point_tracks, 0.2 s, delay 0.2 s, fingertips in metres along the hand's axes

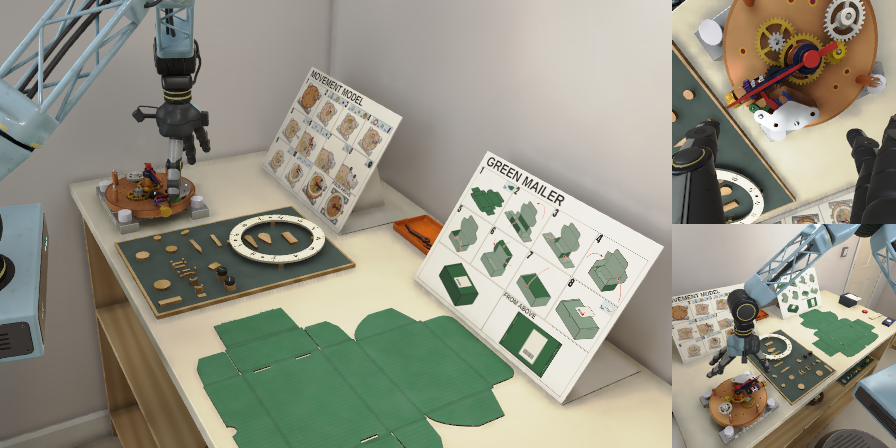R -354 -119 1669, -4 87 49, 4 -49 87, 152, tips 0 -92 176, 30 122 160, 0 90 178, -30 123 158. Base. Camera 804, 5 -88 -47
0: (178.8, 123.0, 1.610)
1: (173.3, 188.3, 1.594)
2: (190.1, 156.2, 1.744)
3 thumb: (0.000, -0.092, 0.176)
4 index: (0.030, 0.122, 0.160)
5 middle: (0.000, 0.090, 0.178)
6 ring: (-0.030, 0.123, 0.158)
base: (0.000, 0.000, 0.000)

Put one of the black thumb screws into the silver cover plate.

0: (179.1, 120.9, 1.604)
1: (173.6, 185.2, 1.593)
2: (190.5, 155.4, 1.733)
3 thumb: (0.000, -0.081, 0.176)
4 index: (0.030, 0.125, 0.157)
5 middle: (0.000, 0.079, 0.178)
6 ring: (-0.030, 0.124, 0.157)
